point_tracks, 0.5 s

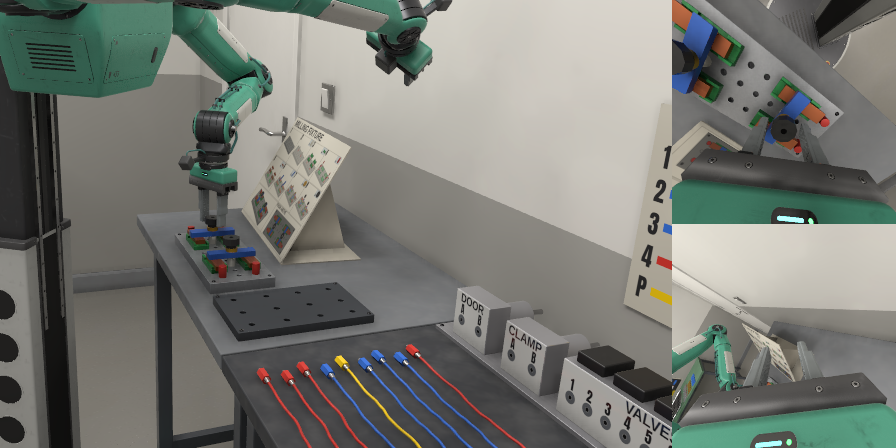R 115 -281 1299, 8 22 97, 74 64 -20, 40. L -279 -13 1607, -6 95 29, -77 -23 59, 46. Base. Camera 549, 6 -96 -29
0: (398.1, 39.1, 1.182)
1: (385.5, 60.2, 1.305)
2: (410.3, 79.5, 1.293)
10: (212.4, 165.7, 1.572)
11: (202.2, 214.2, 1.627)
12: (221.6, 220.8, 1.588)
base: (0.000, 0.000, 0.000)

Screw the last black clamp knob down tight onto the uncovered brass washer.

0: (398.1, 39.1, 1.182)
1: (385.5, 60.2, 1.305)
2: (410.3, 79.4, 1.293)
10: (236.6, 146.0, 1.533)
11: (224.2, 196.8, 1.584)
12: (247.3, 202.4, 1.551)
